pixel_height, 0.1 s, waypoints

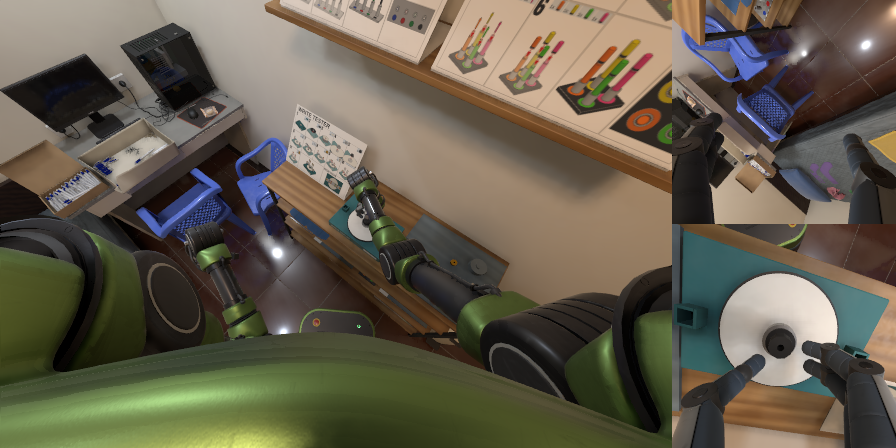R 143 869 468, -5 100 0, -94 -5 33, 40, tips 0 -29 145, 12 28 146, -12 28 147. L -435 766 268, -35 82 45, -12 44 -89, 126, tips 0 75 145, 12 -74 147, -12 -74 147. Base. Camera 981, 0 90 44, 100 0 0

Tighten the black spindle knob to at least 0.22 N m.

R368215112501451499499t500500500i500500500m500500500 L214250215500501500500i500500500m500500500 B500500500
